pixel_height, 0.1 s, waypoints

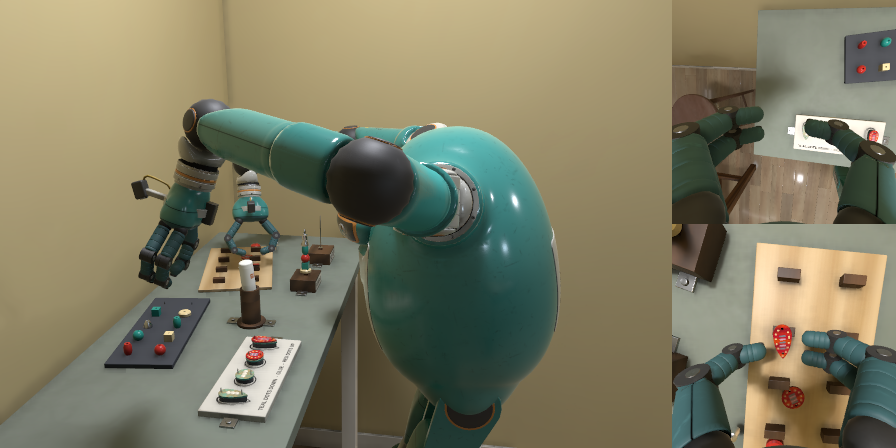R -212 536 1463, 6 93 -36, -97 -2 -22, 35, tips 0 -27 130, 12 25 130, -12 25 131. L -250 344 839, -33 94 -9, 15 14 98, 40, tips 0 29 129, 12 -28 131, -12 -28 131. Base. Camera 577, 0 30 95, 100 1 0

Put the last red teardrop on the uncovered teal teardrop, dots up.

R253259032497500500495t500503500i500497500m500497500 L165279233501500500501t500500500i500500500m500500500 B500500500
